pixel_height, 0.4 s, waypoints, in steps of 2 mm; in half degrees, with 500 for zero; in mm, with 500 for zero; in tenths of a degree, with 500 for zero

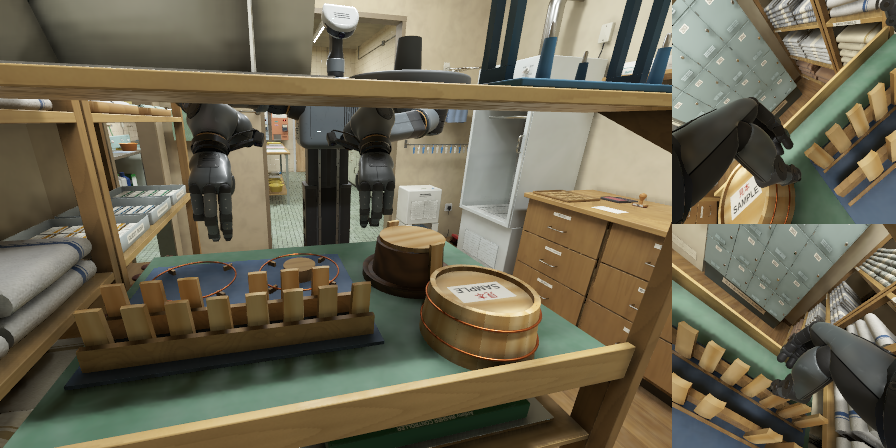R -199 183 512, 0 100 -3, 23 -3 -97, 28, tips 16 24 123, 26 69 124, 6 70 125, -13 40 66. L 64 185 566, -1 100 -1, -3 1 100, 23, tips 15 -8 123, 24 -48 120, 6 -47 117, -13 -40 67. Base. Camera 1227, 0 32 95, 100 -1 0

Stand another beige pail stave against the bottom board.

R210229524499502500501t500500500i500500500m500500500r500500500 L360220524498480499499t500500500i500500499m500500500r500499500 B500500500
